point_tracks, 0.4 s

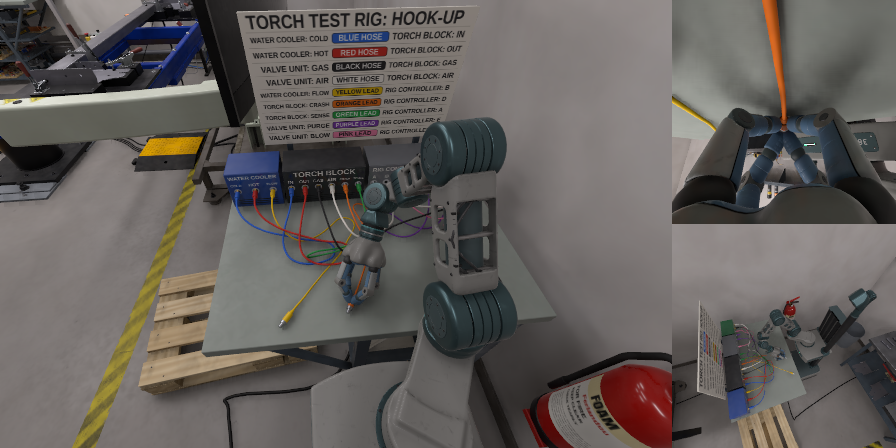R 42 188 713, -26 96 9, 46 21 -86, 6, tips 0 -17 156, 18 0 156, 0 8 152, -9 0 152. Base. Head -6 49. Camera 687, 0 -66 -75
0: (364.6, 252.3, 0.702)
1: (349.1, 295.0, 0.724)
2: (354.3, 299.5, 0.702)
3: (0.000, -0.017, 0.156)
4: (0.018, 0.000, 0.156)
5: (0.000, 0.008, 0.152)
6: (-0.009, 0.000, 0.152)
base: (0.000, 0.000, 0.000)
head: (-0.100, 0.849)

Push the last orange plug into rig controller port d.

0: (363.9, 241.6, 0.677)
1: (349.0, 281.7, 0.723)
2: (350.0, 285.9, 0.704)
3: (0.000, 0.000, 0.147)
4: (-0.009, 0.000, 0.140)
5: (0.000, -0.007, 0.141)
6: (0.007, 0.000, 0.142)
head: (-0.101, 0.849)
